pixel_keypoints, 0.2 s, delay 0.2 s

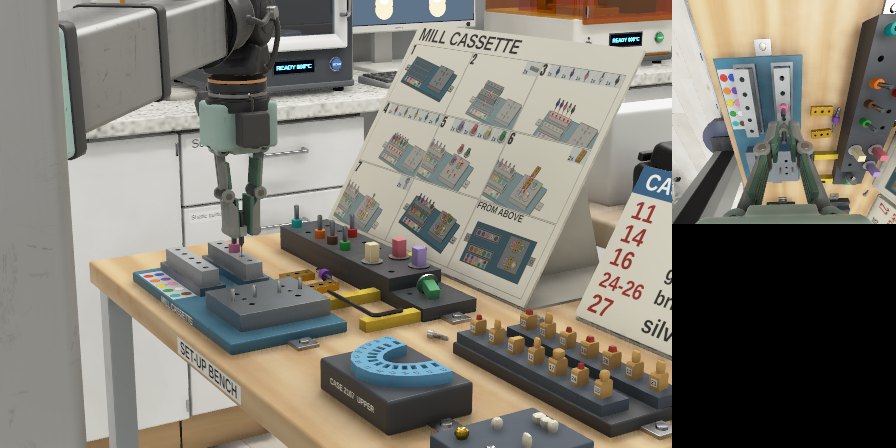R -105 -3 1239, 1 97 25, 87 -13 48, 12. Camera 390, -1 -97 -25

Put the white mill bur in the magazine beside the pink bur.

R402367505394529506417523504
